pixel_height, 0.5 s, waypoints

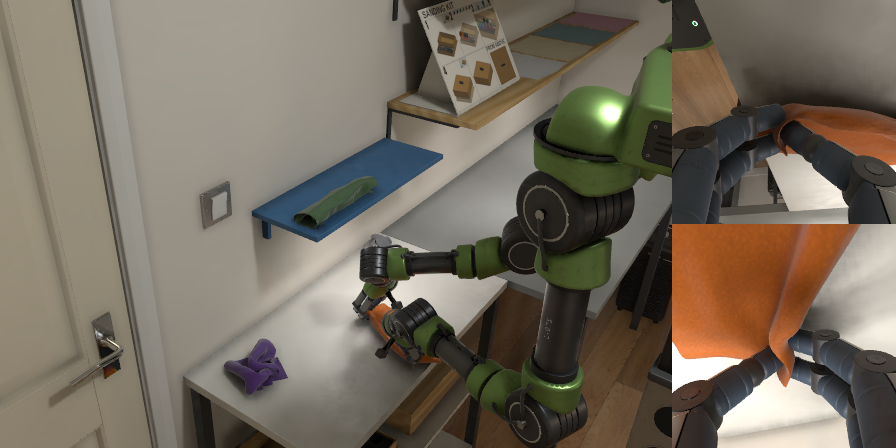R 91 1068 1403, -28 93 24, -74 -5 -68, 0, tips 0 -8 143, 12 9 146, -12 7 145. L 188 1050 1217, 27 90 34, -67 -8 74, 0, tips 0 6 143, 12 -8 145, -12 -7 145. Camera 1093, 1 50 87, 100 -1 0

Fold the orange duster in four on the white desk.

R361311029500500500526t500489502i500509501m500510502 L409352042t500494498i500505498m500505498
